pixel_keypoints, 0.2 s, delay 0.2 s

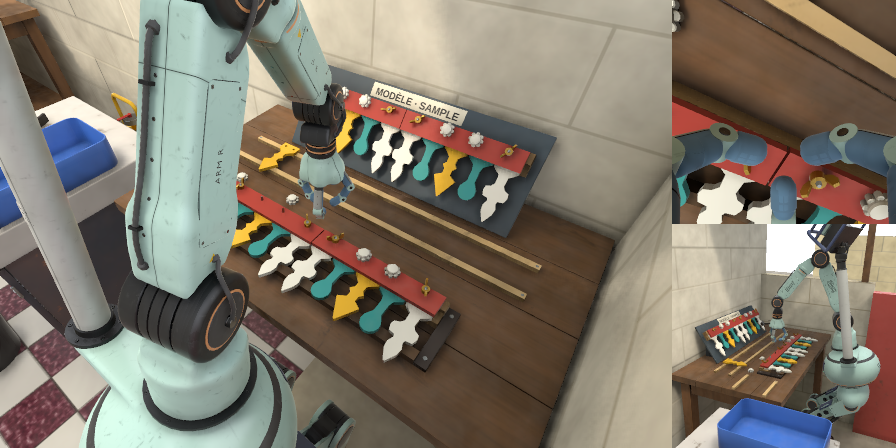R -26 -37 871, 2 71 71, 77 44 -46, 26, tips 0 -21 132, 18 10 133, -18 10 133. Base. Camera 676, -2 -70 -71

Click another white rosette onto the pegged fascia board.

R454376585449437571469442584t500500500i500500500m500500500 B500500500
